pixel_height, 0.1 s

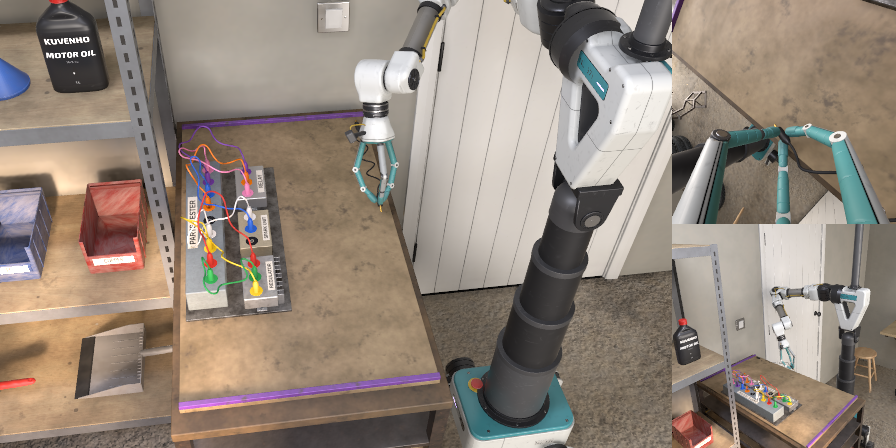R 122 1166 1288, 7 92 -39, -18 39 90, 10, tips 0 -13 198, 9 4 198, -10 4 198. Base. Camera 1229, 1 70 72, 100 -2 0

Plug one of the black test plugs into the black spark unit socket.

R356192103517468506491t500510497i481490492m519491492 B500500500
